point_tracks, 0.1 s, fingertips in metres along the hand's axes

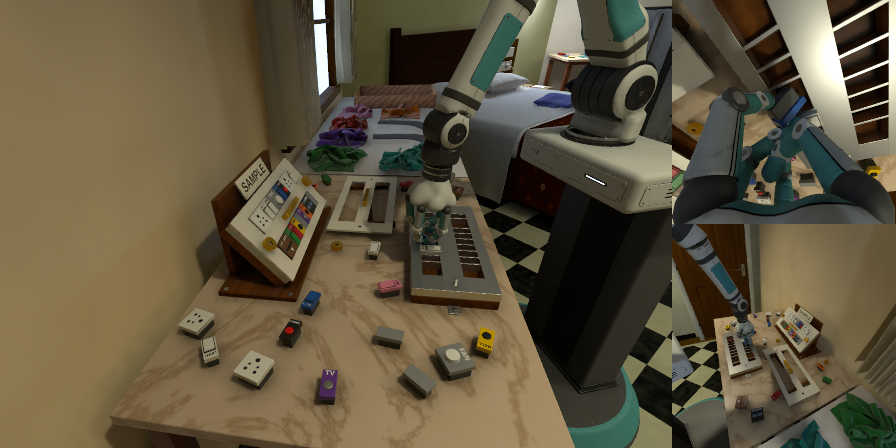R 203 28 814, -5 86 51, -2 51 -86, 24, tips 0 -32 148, -20 7 91, 9 12 147, -8 11 147, 14 4 117. Base. Camera 1294, -5 -86 -51
0: (431.9, 188.1, 0.753)
1: (420.2, 229.8, 0.833)
2: (423.9, 240.1, 0.795)
3 thumb: (0.000, -0.032, 0.148)
4 index: (-0.020, 0.007, 0.091)
5 middle: (0.009, 0.012, 0.147)
6 ring: (-0.008, 0.011, 0.147)
7 little: (0.014, 0.004, 0.117)
base: (0.000, 0.000, 0.000)

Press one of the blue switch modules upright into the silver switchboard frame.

0: (431.9, 188.2, 0.753)
1: (420.8, 231.6, 0.827)
2: (423.3, 238.3, 0.802)
3 thumb: (0.000, -0.025, 0.146)
4 index: (-0.020, 0.007, 0.093)
5 middle: (0.008, 0.010, 0.147)
6 ring: (-0.009, 0.011, 0.147)
7 little: (0.016, 0.005, 0.114)
